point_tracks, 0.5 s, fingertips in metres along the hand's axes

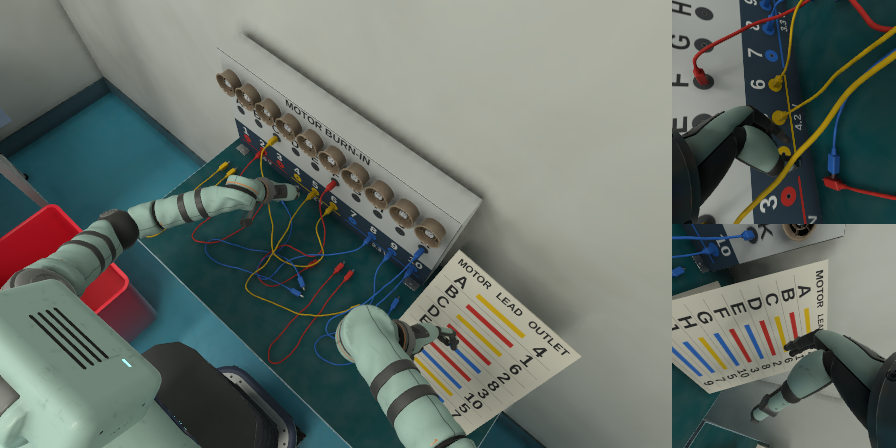R 168 244 770, 32 78 54, 79 -54 31, 81, tips 13 -10 103, 18 89 104, 3 90 105. L -132 -87 1162, -7 -14 99, -100 4 -6, 11, tips 13 -22 104, 13 -56 105, 6 -36 63. Base. Camera 1075, 4 -45 -89
0: (413.7, 314.8, 0.705)
1: (408.2, 377.3, 0.755)
2: (448.5, 341.6, 0.785)
3 thumb: (0.013, -0.010, 0.103)
4 index: (0.018, 0.089, 0.104)
5 middle: (0.003, 0.090, 0.105)
10: (283.9, 194.3, 1.043)
11: (280.3, 191.2, 1.161)
12: (291.9, 190.7, 1.163)
13 thumb: (0.013, -0.022, 0.104)
14 index: (0.013, -0.056, 0.105)
15 middle: (0.006, -0.036, 0.063)
base: (0.000, 0.000, 0.000)

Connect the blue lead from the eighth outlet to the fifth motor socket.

10: (288.0, 190.6, 1.058)
11: (275.4, 191.3, 1.170)
12: (286.2, 187.5, 1.176)
14 index: (0.012, -0.057, 0.105)
